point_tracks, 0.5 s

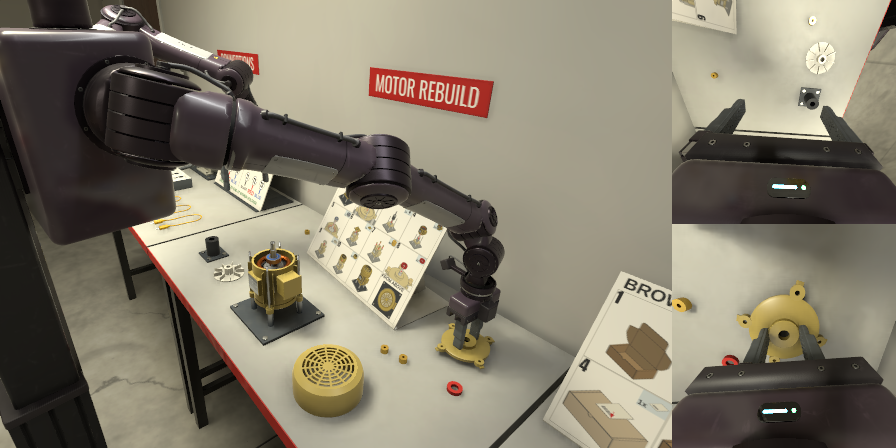R 286 250 886, -2 90 43, 82 -23 52, 43. L -255 -121 1152, -2 90 43, -78 25 -57, 110. Base. Camera 635, 2 -90 -43
0: (475.0, 291.7, 0.834)
1: (455.9, 342.6, 0.869)
2: (474.7, 331.7, 0.902)
10: (242.5, 138.9, 1.101)
11: (224.3, 185.1, 1.116)
12: (265.8, 176.3, 1.189)
base: (0.000, 0.000, 0.000)

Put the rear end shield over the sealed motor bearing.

0: (449.8, 252.2, 0.791)
1: (432.1, 306.2, 0.830)
2: (450.5, 298.3, 0.856)
10: (242.4, 138.7, 1.099)
11: (224.2, 185.0, 1.114)
12: (265.8, 176.2, 1.188)
